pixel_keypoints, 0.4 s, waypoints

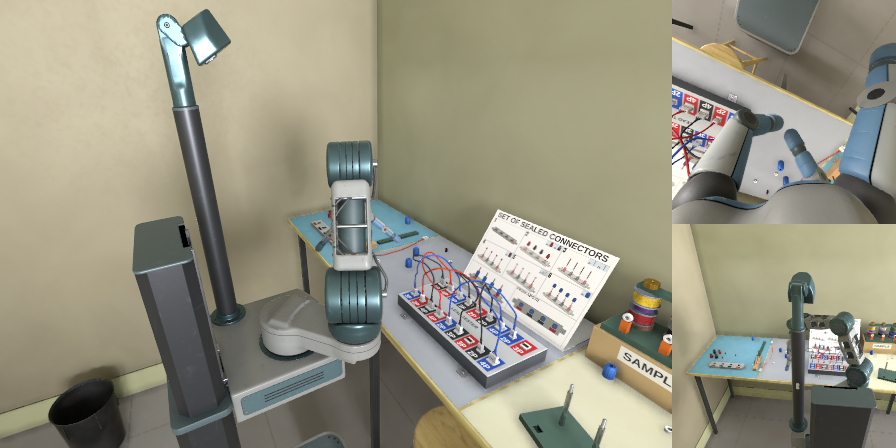R 70 75 1139, 8 92 39, -9 -39 92, 9, tips 0 -14 157, 123 0 138, 0 14 157, -124 0 138. Base. Camera 731, -5 -91 -40

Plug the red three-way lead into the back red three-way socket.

R513473638515520642515517632t500501500i500500500m500500500r500500500 B500500500
